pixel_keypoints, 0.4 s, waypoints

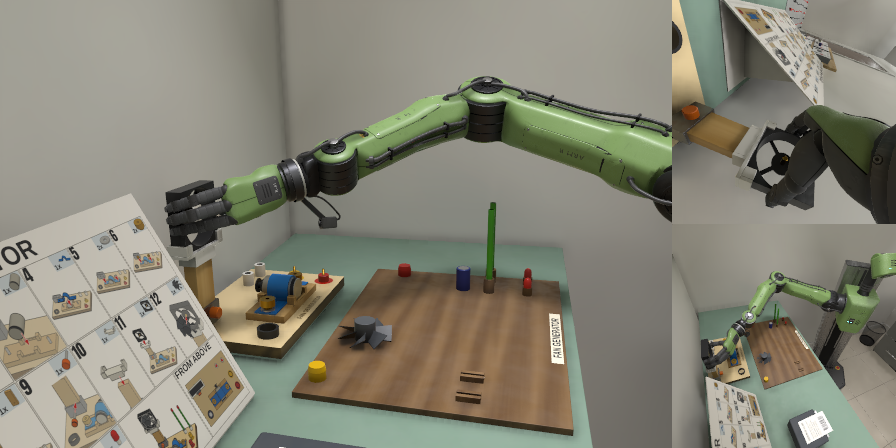R -207 -7 933, -90 21 38, -33 23 -92, 86, tips 11 -4 124, 20 96 126, 4 97 125, -13 98 121. Base. Camera 428, -3 -96 -27

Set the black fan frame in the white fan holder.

R431470500377487494345509509t504537500i501474501m502488499r500494501 B500500500
